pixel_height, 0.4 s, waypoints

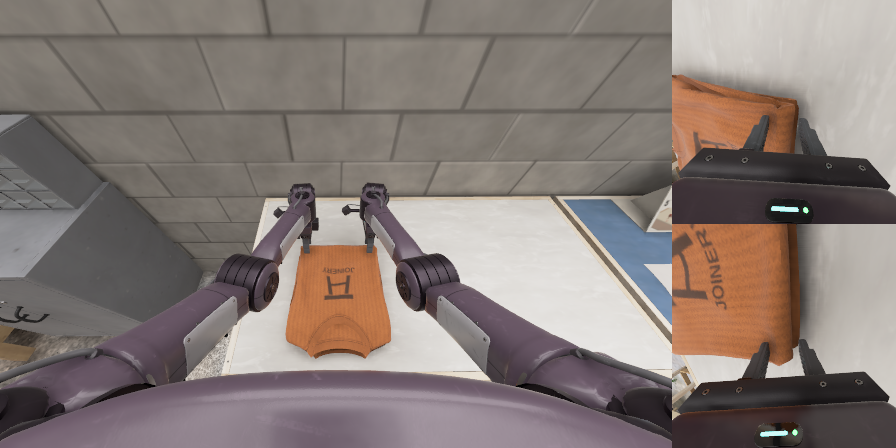R 120 698 440, 0 95 -31, -1 31 95, 41. L -104 699 438, 0 95 -31, 0 31 95, 42. Base. Head 0 52. Camera 770, 0 79 61, 100 0 0

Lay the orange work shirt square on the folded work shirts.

R368238099505500500505 L306238098505500500504 B500500500 E499500
